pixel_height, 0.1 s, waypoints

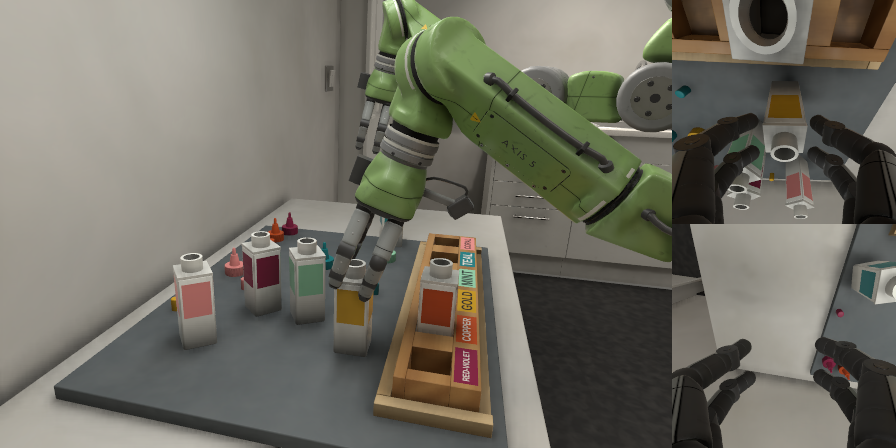R 75 147 1056, -21 97 14, -12 12 -99, 62, tips 18 -39 147, 18 39 147, -18 39 147, -18 -39 147. L 30 233 536, -31 95 8, -24 0 -97, 50, tips 18 33 146, 18 -33 147, -18 -33 147, -18 33 147. Base. Camera 355, 0 31 95, 100 -2 0

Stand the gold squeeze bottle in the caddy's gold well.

R368139208500502500499t500501501i500500500m500500500r500500500 L355279111500500500475t500491500i500508500m500510500r500490500
